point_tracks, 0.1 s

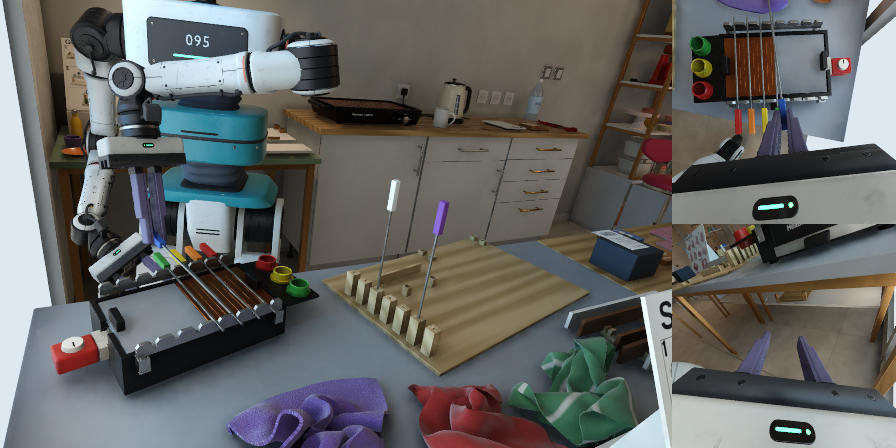R -371 166 968, 79 60 -17, -58 62 -53, 50. L -313 20 758, 10 99 9, -69 13 -71, 11. Base. Camera 1241, 11 -92 -38
0: (128.0, 265.0, 0.988)
1: (178.8, 287.3, 0.986)
2: (153.8, 309.8, 0.949)
10: (143.8, 164.8, 0.747)
11: (144.4, 236.0, 0.747)
12: (161.9, 233.3, 0.768)
base: (0.000, 0.000, 0.000)

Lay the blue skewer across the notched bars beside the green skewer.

0: (128.0, 265.1, 0.987)
1: (178.8, 287.4, 0.986)
2: (153.8, 309.9, 0.949)
10: (130.9, 178.7, 0.755)
11: (137.4, 248.5, 0.756)
12: (149.2, 246.3, 0.769)
